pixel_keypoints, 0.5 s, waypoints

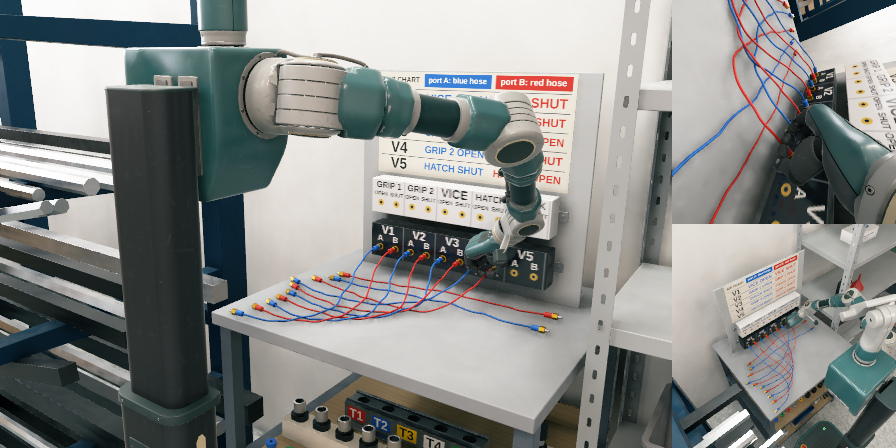R 351 121 1468, 29 74 61, -82 -13 55, 0, tips 18 38 107, 19 51 108, 7 45 62, -10 43 56, -22 42 50. Base. Camera 562, 0 -97 -26

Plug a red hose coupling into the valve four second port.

R643520504655575504646573504t501512493i503488492m500500500r500500500l501499501 B500500500
